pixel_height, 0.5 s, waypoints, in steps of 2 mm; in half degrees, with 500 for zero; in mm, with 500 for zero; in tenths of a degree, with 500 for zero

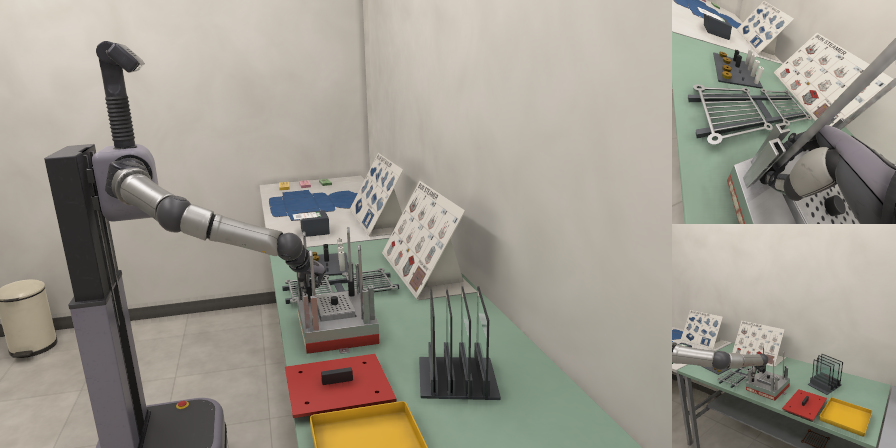R -114 621 1435, -20 95 24, 77 0 63, 12, tips 11 26 104, 20 50 105, 6 52 105, -8 36 46. Base. Camera 1503, -2 29 96, 100 6 0

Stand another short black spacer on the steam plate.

R305251494500501500526t501489500i500516500m500513500r500498507 B500500500
